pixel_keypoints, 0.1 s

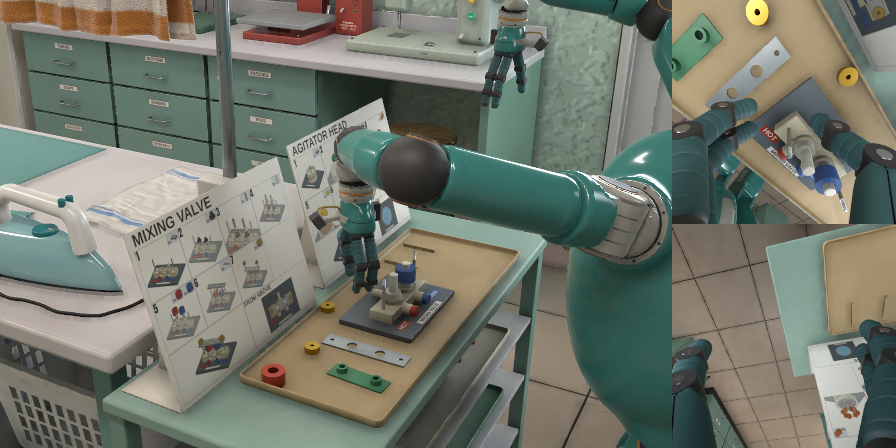R 369 -283 1841, -1 92 40, -61 32 -73, 126, tips 0 -75 146, 12 74 147, -12 74 147. L 35 91 1488, 1 92 38, -32 -36 88, 47, tips 0 33 146, 12 -31 147, -12 -32 147. Base. Camera 798, 0 -92 -40

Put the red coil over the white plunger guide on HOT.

R673220500683293500652313500 L496505472493588475498617469t500500500i500499500m500499500 B500500500
